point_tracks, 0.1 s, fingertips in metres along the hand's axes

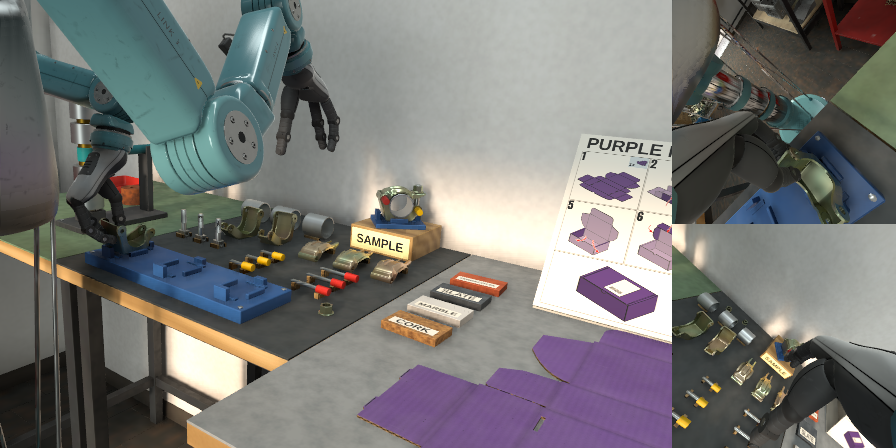R -51 -129 922, -6 97 25, 58 -18 80, 96, tips 15 -12 123, 21 106 124, 4 106 125. L -374 16 936, 24 87 42, 54 -48 69, 8, tips 15 -30 125, 23 -52 126, 7 -53 126. Base. Camera 335, 6 -97 -25
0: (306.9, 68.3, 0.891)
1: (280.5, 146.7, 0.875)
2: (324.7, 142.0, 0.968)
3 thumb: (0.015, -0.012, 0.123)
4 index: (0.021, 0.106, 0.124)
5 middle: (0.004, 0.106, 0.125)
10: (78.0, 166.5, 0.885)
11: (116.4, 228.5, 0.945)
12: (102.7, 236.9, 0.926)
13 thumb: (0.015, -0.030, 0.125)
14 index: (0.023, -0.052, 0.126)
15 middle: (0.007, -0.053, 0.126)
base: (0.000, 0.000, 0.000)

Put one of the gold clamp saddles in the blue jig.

0: (306.7, 68.2, 0.891)
1: (280.4, 146.6, 0.875)
2: (324.5, 142.0, 0.968)
10: (74.2, 167.2, 0.892)
11: (113.6, 230.0, 0.944)
12: (103.9, 236.0, 0.930)
13 thumb: (0.018, -0.050, 0.119)
14 index: (0.020, -0.039, 0.121)
15 middle: (0.006, -0.046, 0.122)
